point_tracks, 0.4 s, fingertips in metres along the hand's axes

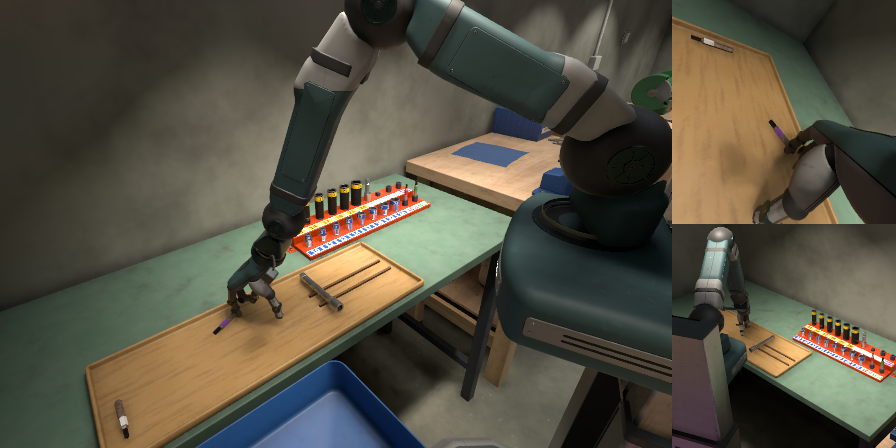R -163 184 751, 19 88 44, -95 5 32, 55, tips 15 -1 124, 15 94 125, 6 44 74. Base. Camera 554, -3 -87 -49
0: (238.7, 263.9, 0.698)
1: (272.6, 312.1, 0.739)
2: (241.0, 311.1, 0.763)
3 thumb: (0.015, -0.001, 0.124)
4 index: (0.015, 0.094, 0.125)
5 middle: (0.006, 0.044, 0.074)
base: (0.000, 0.000, 0.000)

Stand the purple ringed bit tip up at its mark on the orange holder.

0: (234.9, 257.8, 0.698)
1: (268.9, 306.5, 0.739)
2: (237.7, 305.4, 0.763)
3 thumb: (0.015, 0.000, 0.124)
4 index: (0.015, 0.095, 0.125)
base: (0.000, 0.000, 0.001)
